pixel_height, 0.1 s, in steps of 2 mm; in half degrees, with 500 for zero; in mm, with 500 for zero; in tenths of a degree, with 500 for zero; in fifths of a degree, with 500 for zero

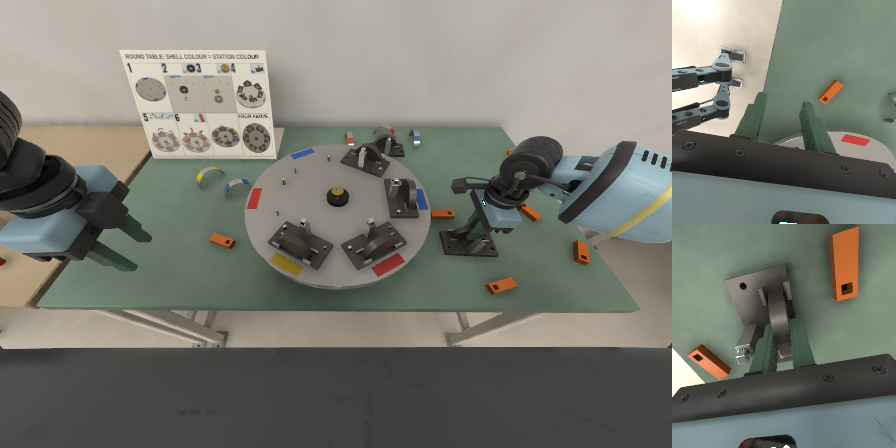R 333 457 309, 1 100 0, 5 0 100, 16. L -314 304 170, -1 100 1, -4 -1 100, 40. Base. Head 0 54. Camera 1312, 0 81 59, 100 0 0

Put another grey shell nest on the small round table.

R471230428500500500484 B500500500
